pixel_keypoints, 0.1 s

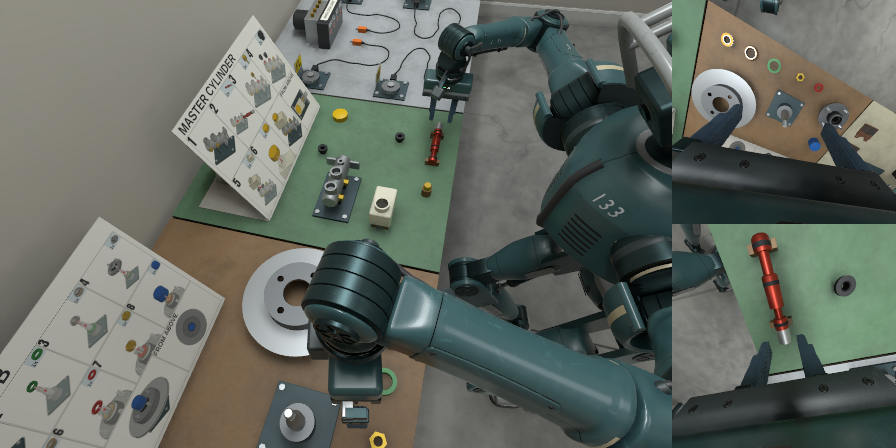R 276 -284 1051, 6 55 83, -96 -19 19, 36. L 24 165 470, 6 55 83, -2 83 -55, 110. Base. Camera 1593, -6 -55 -83

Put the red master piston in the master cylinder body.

R610284508613344507593339507 L517657500 B500500500
